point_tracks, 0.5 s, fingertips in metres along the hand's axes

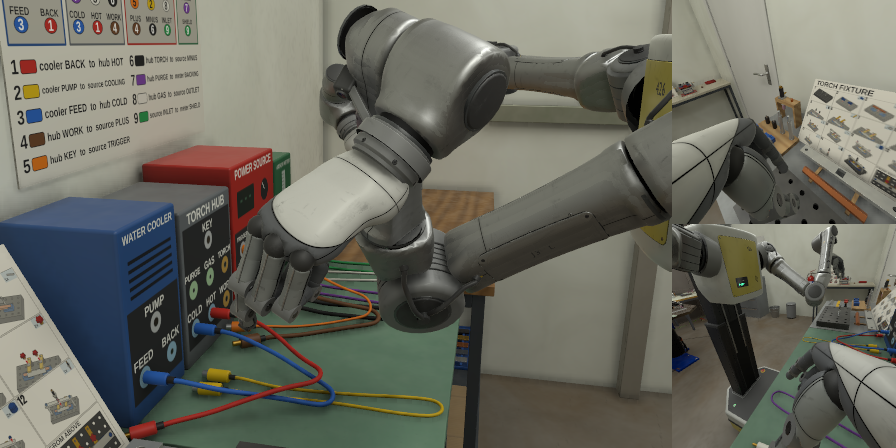R 131 -83 1381, 60 77 20, -6 29 -95, 69, tips 9 -7 134, 16 108 135, 6 47 80, -11 44 71. L -55 67 547, -32 80 51, 62 -23 75, 16, tips 15 -28 134, 16 -74 135, 7 -47 80, -11 -44 71. Base. Camera 507, 0 -96 -27
0: (363.6, 137.7, 1.357)
1: (396.9, 178.5, 1.423)
2: (398.2, 188.4, 1.338)
3 thumb: (0.009, -0.007, 0.134)
4 index: (0.016, 0.108, 0.135)
5 middle: (0.006, 0.047, 0.080)
6 ring: (-0.011, 0.044, 0.071)
10: (312.0, 184.6, 0.485)
11: (283.8, 296.8, 0.560)
12: (253.3, 311.0, 0.533)
13 thumb: (0.015, -0.028, 0.134)
14 index: (0.016, -0.074, 0.135)
15 middle: (0.007, -0.047, 0.080)
16 ring: (-0.011, -0.044, 0.071)
base: (0.000, 0.000, 0.000)

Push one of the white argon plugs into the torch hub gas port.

0: (363.4, 194.7, 1.388)
1: (396.0, 234.2, 1.440)
2: (396.6, 243.2, 1.382)
3 thumb: (0.013, 0.013, 0.134)
4 index: (0.016, 0.089, 0.136)
5 middle: (0.006, 0.047, 0.081)
10: (311.2, 184.4, 0.486)
11: (283.3, 296.6, 0.561)
12: (252.7, 310.8, 0.534)
13 thumb: (0.015, -0.027, 0.134)
